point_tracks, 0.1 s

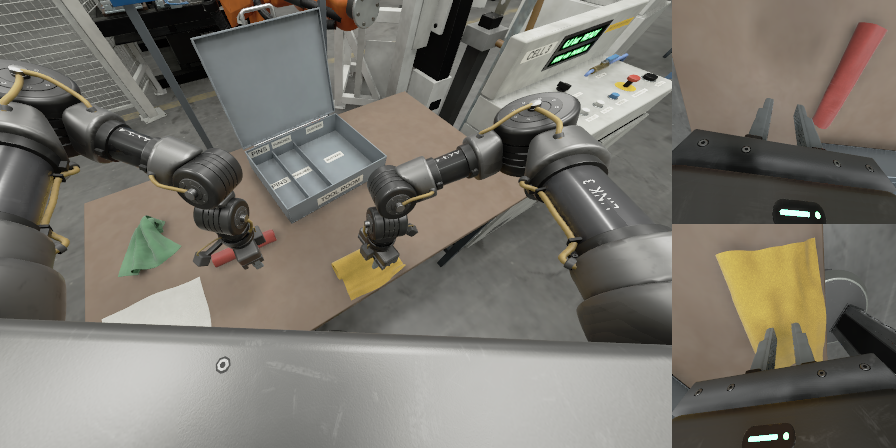R 106 106 669, -1 53 84, 51 73 -46, 22. L -212 92 609, 0 53 85, -51 -73 46, 30. Base. Head 2 58. Camera 1492, 0 -53 -85
0: (378.3, 240.0, 0.567)
1: (367.3, 253.7, 0.678)
2: (375.8, 265.4, 0.659)
10: (238.9, 236.0, 0.507)
11: (251.8, 250.3, 0.621)
12: (258.4, 265.4, 0.598)
base: (0.000, 0.000, 0.000)
head: (0.036, 1.013)

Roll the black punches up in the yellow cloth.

0: (378.7, 238.4, 0.576)
1: (367.8, 252.1, 0.687)
2: (376.1, 263.5, 0.668)
10: (238.8, 236.0, 0.507)
11: (251.8, 250.3, 0.621)
12: (258.4, 265.4, 0.598)
head: (0.038, 1.013)
